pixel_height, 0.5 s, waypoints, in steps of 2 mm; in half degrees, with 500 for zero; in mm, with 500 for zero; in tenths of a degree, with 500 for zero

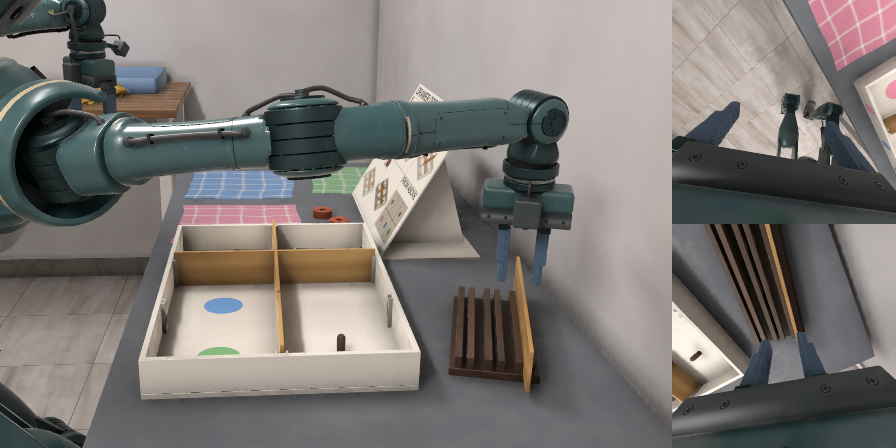R 250 383 947, 0 100 2, 98 0 -22, 34. L -456 296 1454, 0 100 0, 73 0 -69, 110. Base. Camera 1321, 1 32 95, 100 -2 0

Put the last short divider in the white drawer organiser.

R532272470499495499500 L092121513 B500500500
